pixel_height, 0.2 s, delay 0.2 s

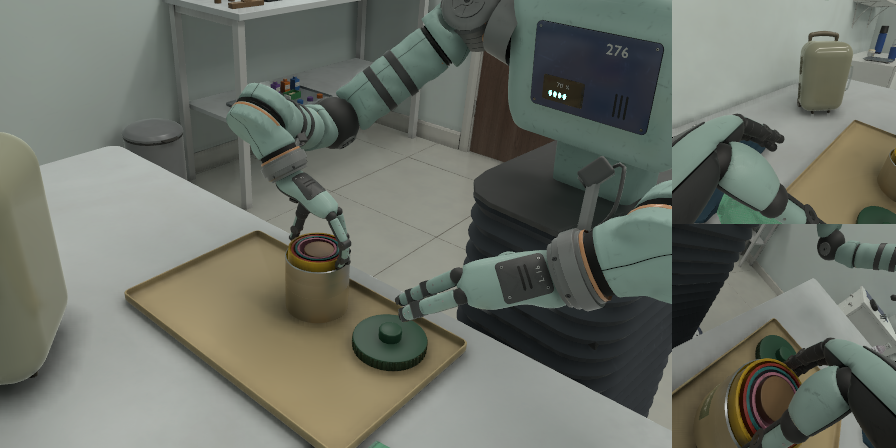R -11 468 765, 0 100 3, 78 1 -63, 81, tips 13 -9 104, 18 84 106, 3 83 105. L 120 346 486, -25 71 66, 93 0 36, 81, tips 13 10 103, 18 -89 104, 3 -90 105. Base. Camera 573, 1 49 87, 100 -3 0

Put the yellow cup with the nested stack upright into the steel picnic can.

R319243110500500500500t499494497i501508497m500509498 L451293227 B500500500
